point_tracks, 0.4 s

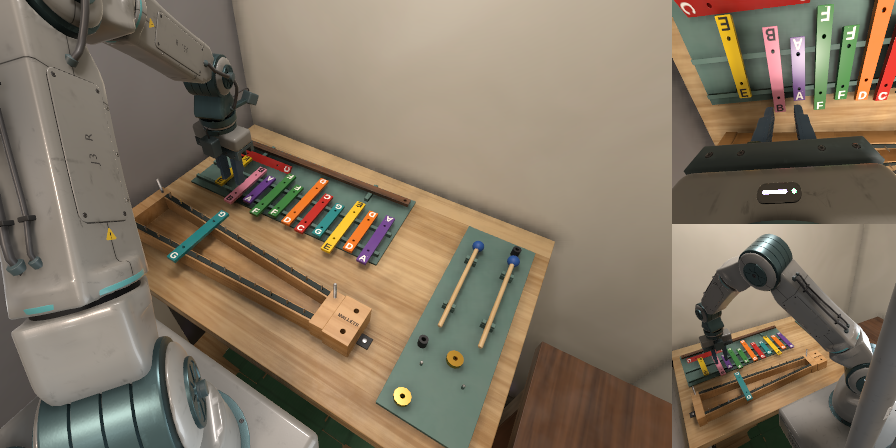R -223 -105 824, 0 69 72, 86 37 -35, 28. Camera 1436, 1 -68 -73
0: (219.6, 125.9, 0.738)
1: (223.2, 170.9, 0.833)
2: (240.2, 178.1, 0.816)

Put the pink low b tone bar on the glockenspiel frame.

0: (232.2, 124.7, 0.781)
1: (234.2, 167.6, 0.876)
2: (250.7, 174.3, 0.859)
